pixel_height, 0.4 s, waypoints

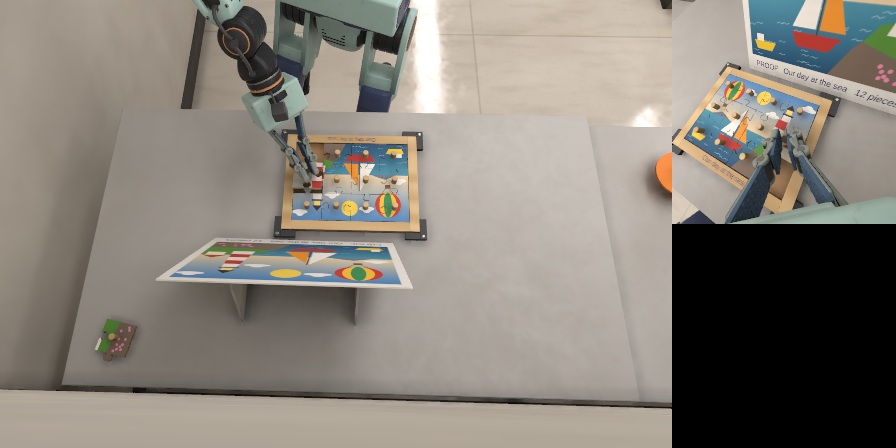R -69 832 433, 32 84 -44, -80 -1 -60, 10. Base. Camera 895, -1 94 35, 100 1 0

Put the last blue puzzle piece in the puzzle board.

R306169055500501500490 B499501500
